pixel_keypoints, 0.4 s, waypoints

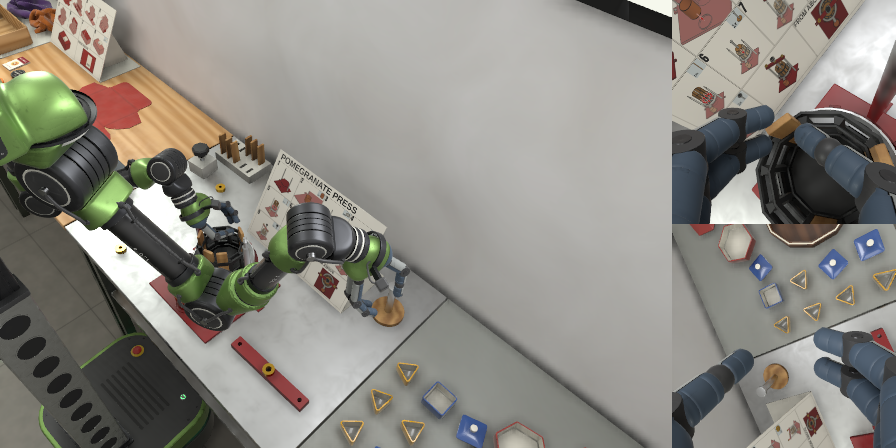R 88 140 970, 31 71 63, -87 47 -11, 42, tips 0 -30 145, 12 29 147, -12 29 146. L -282 3 1383, 60 34 73, -15 94 -31, 14, tips 0 16 145, 12 -15 147, -12 -15 147. Base. Camera 1291, 6 -66 -75

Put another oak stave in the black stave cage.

R529545500561596501529622500t500500500i500500500m500500500 L377429573404463574412444565t500500500i500500501m500500500 B499499500
